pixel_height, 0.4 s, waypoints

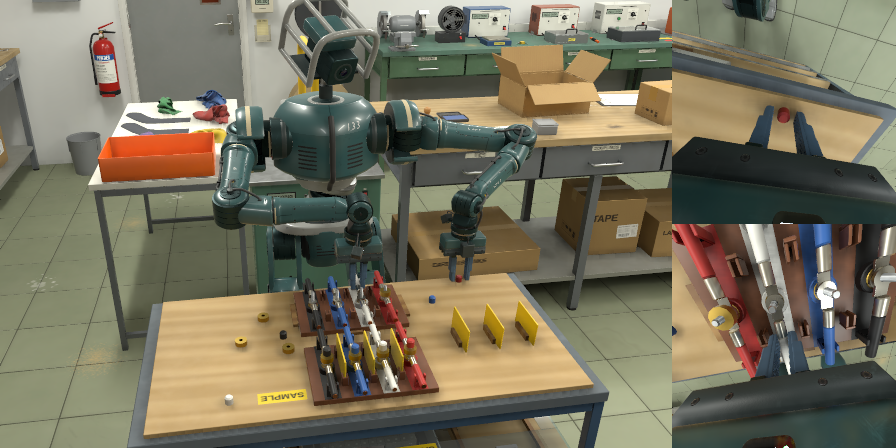R 53 841 1393, 0 100 0, -99 0 -16, 13. L 328 874 1486, -1 100 -1, 99 1 16, 29. Base. Camera 903, 0 44 90, 100 0 0

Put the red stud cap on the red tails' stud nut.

R357283061500500500495 L458274030500500500480 B500500500
